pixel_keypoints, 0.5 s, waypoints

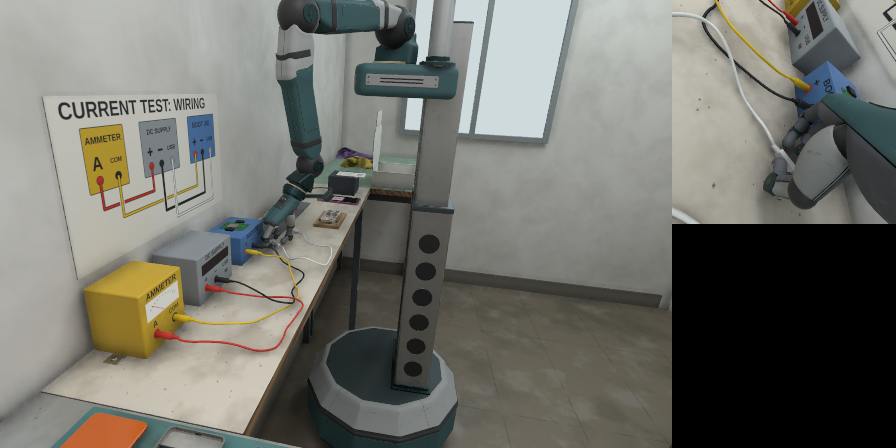R -156 60 1051, -10 92 39, -67 22 -71, 7, tips 18 31 106, 18 63 107, 7 44 75. Base. Camera 412, 4 -94 -33

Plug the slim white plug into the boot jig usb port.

R443469500439532490428534483t500500501i500500500m500500500 B500500500
